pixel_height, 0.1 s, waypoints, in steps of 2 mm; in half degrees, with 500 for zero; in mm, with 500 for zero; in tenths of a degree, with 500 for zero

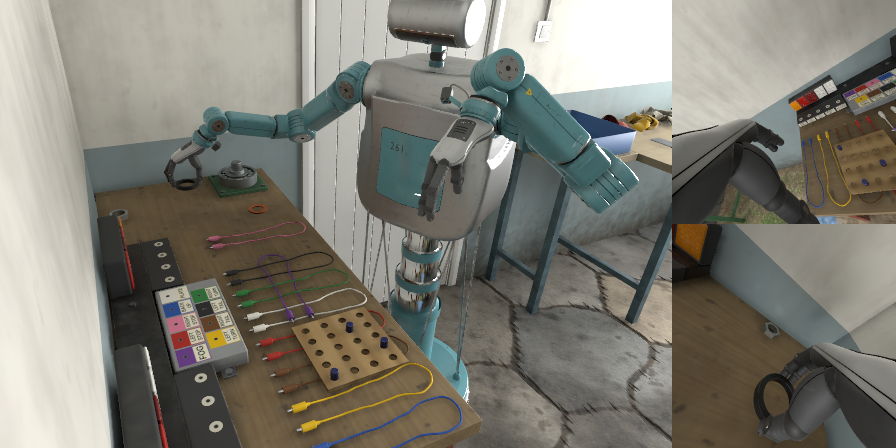R -459 656 1432, -2 100 0, -98 -2 -19, 60, tips 15 9 124, 21 83 125, 4 83 125. L 192 363 751, 0 100 0, 62 0 78, 96, tips 15 12 123, 21 -106 124, 4 -106 125. Base. Camera 1578, 1 49 87, 100 -3 0

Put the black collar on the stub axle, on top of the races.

R216159481500500499485t504544489i499471494m501485497 L442197608500500500500 B500500500
